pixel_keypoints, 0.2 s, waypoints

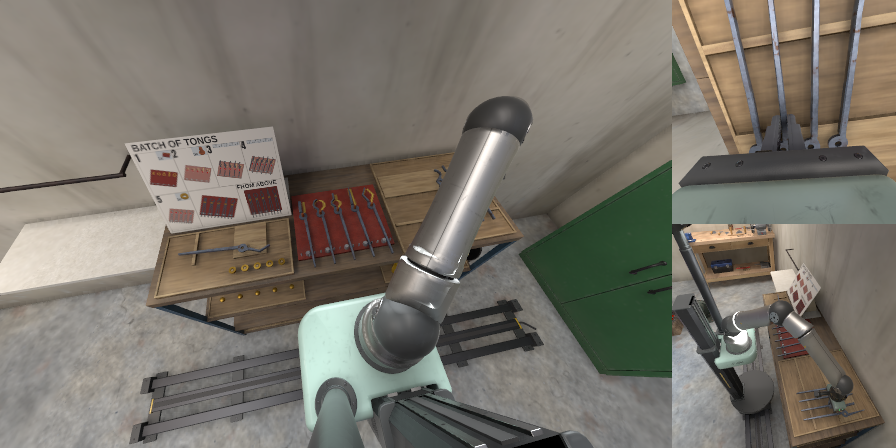R 497 -143 854, 0 54 84, -99 11 -7, 9. Base. Camera 685, 0 -53 -85

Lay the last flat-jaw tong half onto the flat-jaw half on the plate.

R648402482632439484628439485
